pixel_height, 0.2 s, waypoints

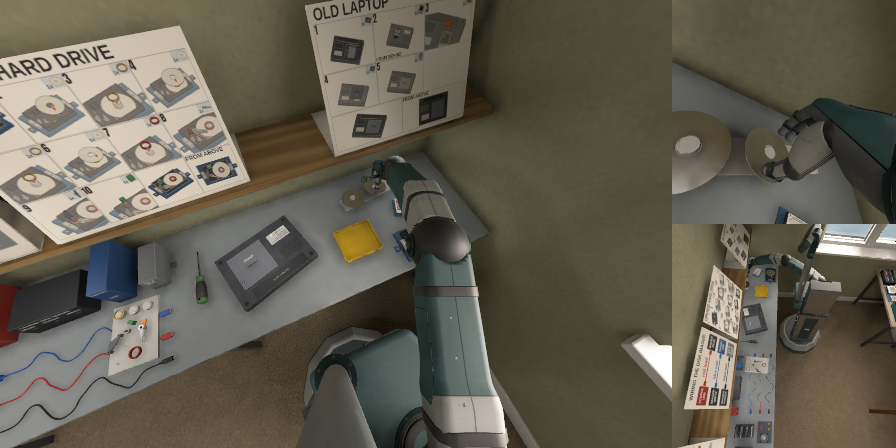R 163 731 584, 0 100 0, 0 0 100, 49, tips 15 14 125, 21 77 126, 4 78 125. Base. Head 68 62. Camera 801, 0 88 47, 100 0 0

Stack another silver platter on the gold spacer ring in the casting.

R375181071500500500498t500502500i500500500m500500500 B500500500 E500500
